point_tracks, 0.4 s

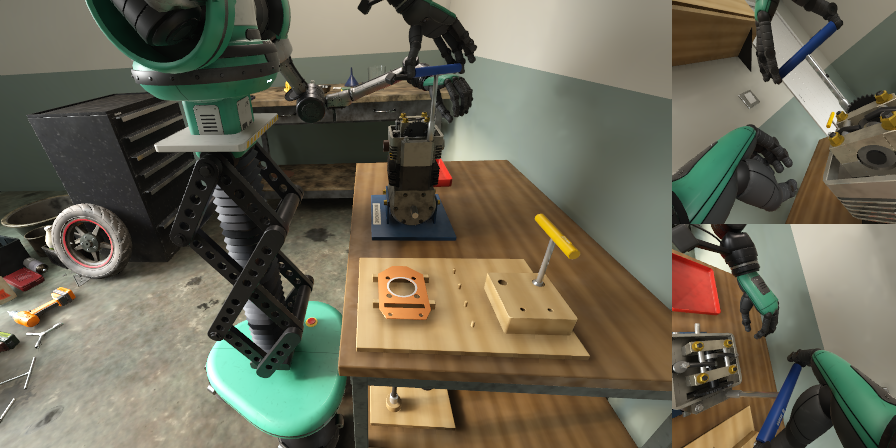R 212 -328 682, 21 96 19, 86 -27 44, 96, tips 20 -14 119, 22 117 119, 3 115 125, -15 130 111, -33 115 94. L 313 -292 849, 32 95 -4, -32 15 94, 16, tips 15 -31 124, 21 -62 125, 4 -62 125, -12 -63 122, -28 -65 109. Base. Camera 1242, -6 -86 -51
0: (425.0, 9.4, 0.660)
1: (413.4, 71.9, 0.657)
2: (452.6, 68.5, 0.707)
3: (0.020, -0.014, 0.119)
4: (0.022, 0.117, 0.119)
5: (0.003, 0.115, 0.125)
6: (-0.015, 0.130, 0.111)
7: (-0.033, 0.115, 0.094)
10: (437.4, 71.8, 0.854)
11: (448.0, 116.6, 0.865)
12: (456.9, 110.3, 0.832)
13: (0.015, -0.031, 0.124)
14: (0.021, -0.062, 0.125)
15: (0.004, -0.062, 0.125)
16: (-0.012, -0.063, 0.122)
17: (-0.028, -0.065, 0.109)
base: (0.000, 0.000, 0.000)

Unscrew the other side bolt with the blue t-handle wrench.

0: (418.0, 9.9, 0.651)
1: (421.5, 72.6, 0.641)
2: (442.2, 68.7, 0.722)
3: (0.019, -0.001, 0.123)
4: (0.022, 0.118, 0.119)
5: (0.005, 0.101, 0.128)
7: (-0.034, 0.116, 0.094)
10: (437.4, 71.7, 0.854)
11: (447.9, 116.6, 0.866)
12: (456.9, 110.2, 0.832)
16: (-0.012, -0.062, 0.122)
17: (-0.028, -0.064, 0.109)
